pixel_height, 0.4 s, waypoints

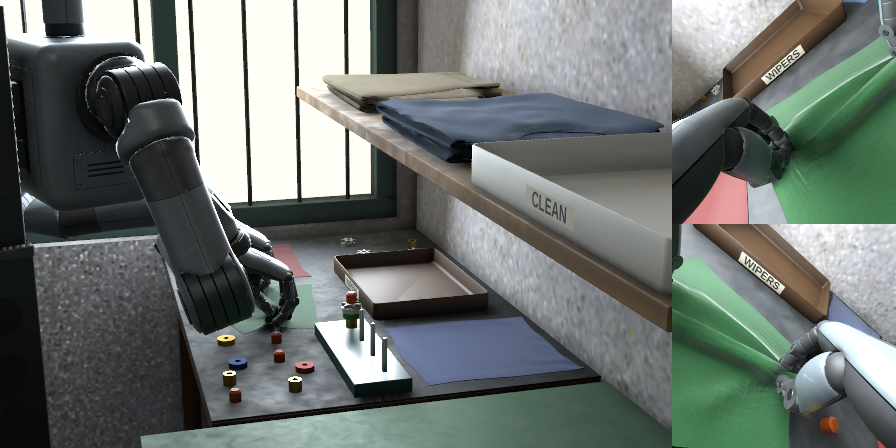R -124 615 1706, 1 100 1, 98 -1 22, 0, tips 19 50 117, 25 62 125, 6 61 126, -13 53 121. L -170 617 1884, 0 100 0, -97 0 -23, 0, tips 18 -54 117, 25 -62 124, 6 -62 123, -14 -58 121. Base. Camera 633, 0 26 97, 100 1 0

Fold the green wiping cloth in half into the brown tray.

R268314019499500501500t504526484i497469485m500481492r500499500 L251282020500500500500t506474481i498527488m500510495r500500500 B500500500
